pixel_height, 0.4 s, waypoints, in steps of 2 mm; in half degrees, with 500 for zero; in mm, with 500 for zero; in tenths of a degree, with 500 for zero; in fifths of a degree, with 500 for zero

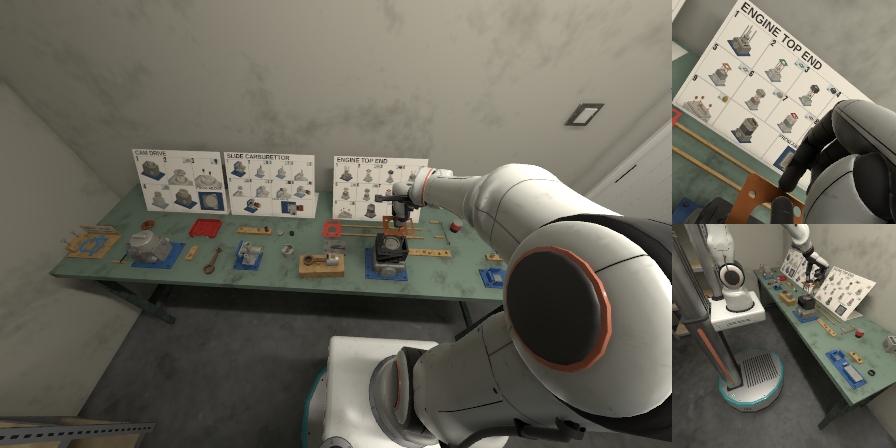R 209 586 528, 1 100 2, 8 -2 100, 0, tips 24 50 154, 26 79 157, 9 64 92, -14 60 81, -31 58 74. Base. Head 3 49. Camera 1634, 0 76 65, 100 0 0

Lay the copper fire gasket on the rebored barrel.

R394218522498500499500t501503499i501497499m500500500r500500500l501500500 B500500500
